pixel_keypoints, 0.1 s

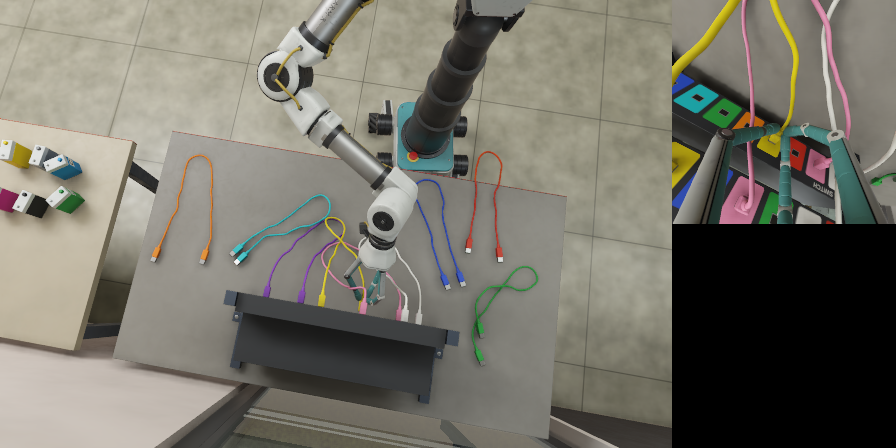R 74 186 1120, -13 73 68, 98 18 0, 4, tips 0 -13 201, 4 3 198, -5 5 198. Base. Camera 1218, 0 -20 -98

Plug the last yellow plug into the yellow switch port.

R537565498524611498531614498t500513496i496498498m509480492 B500500500
